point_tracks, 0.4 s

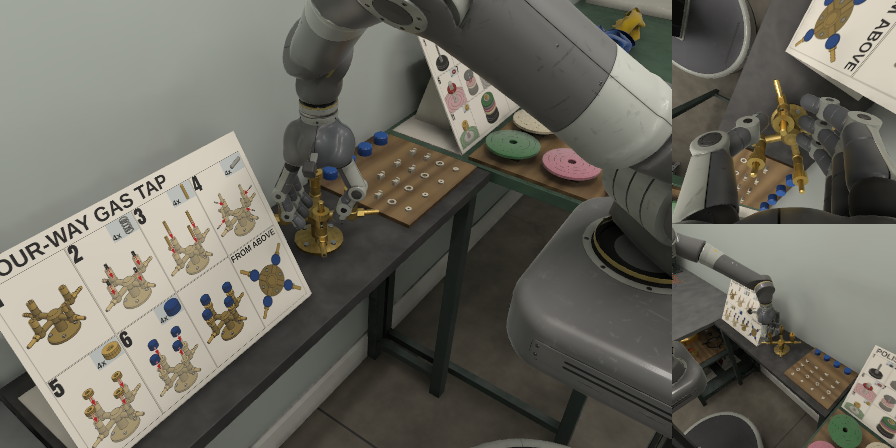R -26 -25 1034, 0 79 61, -98 -11 15, 39, tips 0 -33 176, 30 30 178, 0 30 178, -30 30 178. Base. Camera 727, 0 -79 -61
0: (318.4, 147.0, 0.961)
1: (336.8, 210.3, 1.030)
2: (302.5, 206.5, 1.038)
3: (0.000, -0.033, 0.176)
4: (0.030, 0.030, 0.178)
5: (0.000, 0.030, 0.178)
6: (-0.030, 0.030, 0.178)
base: (0.000, 0.000, 0.000)

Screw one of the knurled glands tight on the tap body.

0: (318.1, 147.3, 0.960)
1: (334.2, 203.6, 1.046)
2: (304.1, 214.3, 1.021)
3: (0.000, -0.032, 0.176)
